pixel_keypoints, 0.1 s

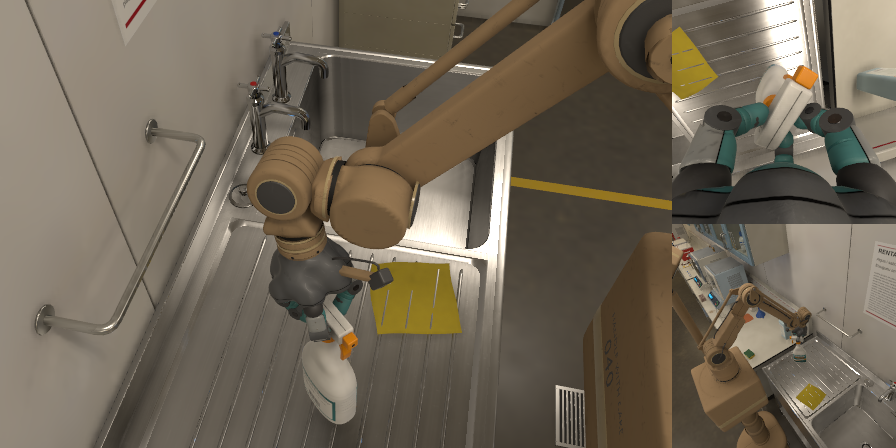R -20 119 844, 16 78 61, -82 44 -35, 26, tips 0 -28 118, 18 11 116, -18 11 116. Camera 1959, 0 -63 -78

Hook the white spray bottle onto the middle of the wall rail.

R468496495490604486468613498t500518489i493490492m509489491
